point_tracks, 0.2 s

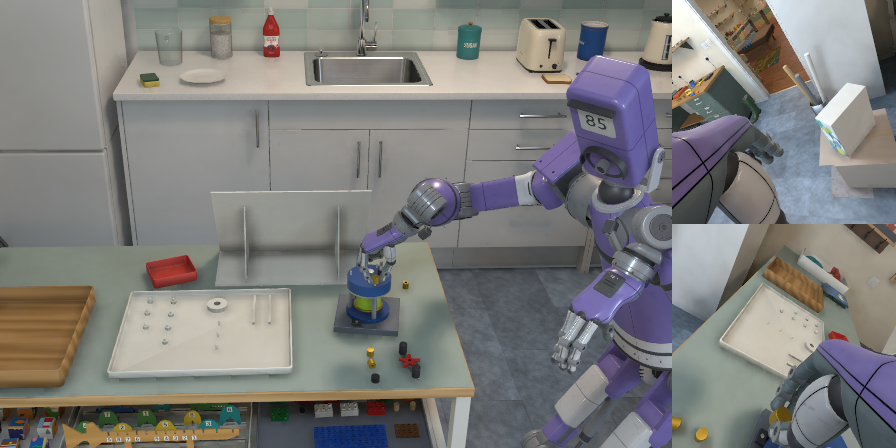R 95 124 1873, -1 88 47, -100 -5 7, 9, tips 15 36 124, 23 60 125, 5 59 125, -10 42 56. L 401 197 1293, -2 89 47, 83 -25 50, 96, tips 15 12 123, 21 -106 124, 4 -106 125, -13 -107 122. Base. Camera 1169, 2 -88 -47
0: (377.5, 231.0, 1.817)
1: (381.7, 276.5, 1.872)
2: (369.3, 275.7, 1.874)
3: (0.015, 0.036, 0.124)
4: (0.023, 0.060, 0.125)
5: (0.005, 0.059, 0.125)
6: (-0.010, 0.042, 0.056)
10: (596.0, 282.0, 1.237)
11: (607.0, 333.9, 1.322)
12: (558.7, 357.2, 1.264)
13: (0.015, 0.012, 0.123)
14: (0.021, -0.106, 0.124)
15: (0.004, -0.106, 0.125)
16: (-0.013, -0.107, 0.122)
base: (0.000, 0.000, 0.000)

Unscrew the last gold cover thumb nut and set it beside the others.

0: (376.6, 250.5, 1.786)
1: (379.0, 295.9, 1.842)
2: (370.3, 295.8, 1.842)
3: (0.016, 0.048, 0.120)
4: (0.022, 0.052, 0.123)
5: (0.005, 0.053, 0.122)
10: (596.2, 281.9, 1.237)
11: (607.2, 333.7, 1.322)
12: (558.8, 357.1, 1.264)
